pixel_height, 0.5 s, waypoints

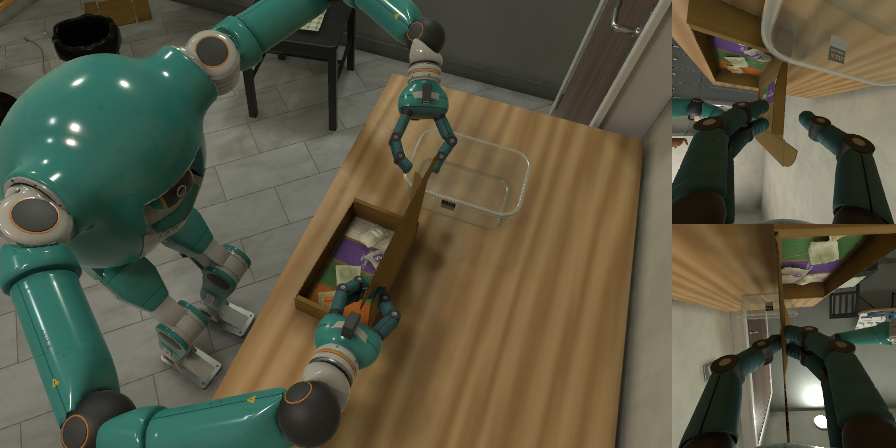R 61 679 356, 37 36 85, -92 -1 40, 0, tips 0 -9 144, 12 6 144, -12 7 146. L 156 674 609, -5 49 -87, 100 2 -5, 33, tips 0 25 145, 12 -24 146, -12 -24 147. Base. Camera 818, 0 82 58, 100 -1 0

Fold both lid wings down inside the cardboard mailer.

R373291139500500500500t500514494i500490496m500486494 L430174141482564504501t500500500i500500500m500500500 B500500500
